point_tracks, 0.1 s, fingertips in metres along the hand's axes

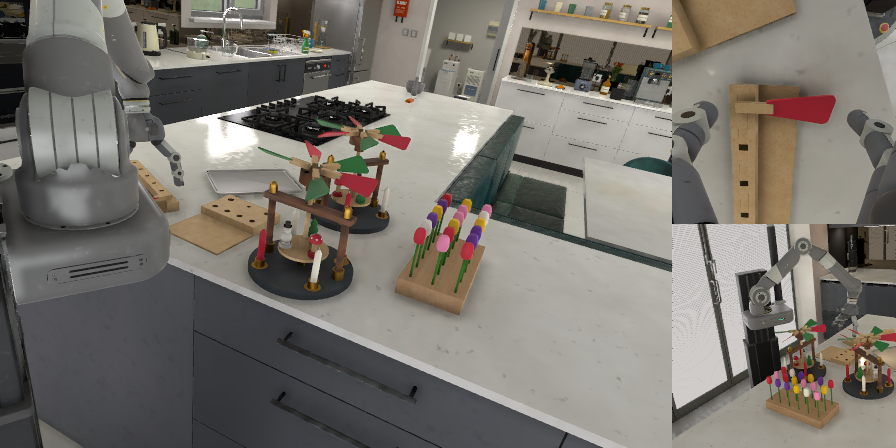R -480 -106 1211, 4 96 26, -79 19 -59, 131, tips 0 -79 176, 30 122 159, 0 76 178, -30 124 157. Base. Camera 569, 14 -89 -43
0: (140.2, 134.1, 1.179)
1: (176.3, 177.6, 1.255)
2: (115.9, 186.0, 1.166)
3 thumb: (0.000, -0.079, 0.176)
4 index: (0.030, 0.122, 0.159)
5 middle: (0.000, 0.076, 0.178)
6 ring: (-0.030, 0.124, 0.157)
base: (0.000, 0.000, 0.000)

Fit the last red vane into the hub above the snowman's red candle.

0: (140.0, 141.7, 1.187)
1: (176.2, 184.2, 1.263)
2: (116.3, 193.5, 1.175)
3 thumb: (0.000, -0.078, 0.176)
4 index: (0.030, 0.125, 0.156)
